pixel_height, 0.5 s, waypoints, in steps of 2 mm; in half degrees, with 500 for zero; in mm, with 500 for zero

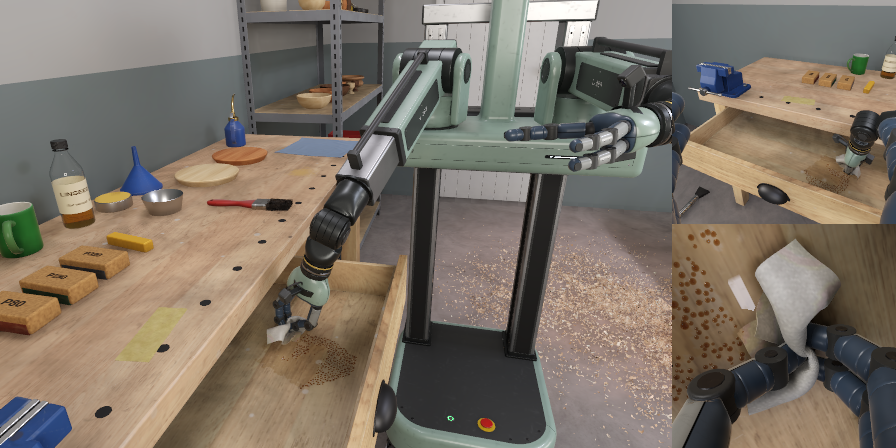R -98 559 765, -33 94 8, -77 -32 55, 0, tips 0 6 141, 12 16 144, -12 16 145. L 275 144 595, -98 10 -17, -16 5 99, 126, tips 0 75 145, 12 -74 147, -12 -74 147. Camera 1292, -1 39 92, 100 2 0

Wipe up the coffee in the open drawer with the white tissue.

R331329366490501458500t500517488i500485494m500481492 L544143574
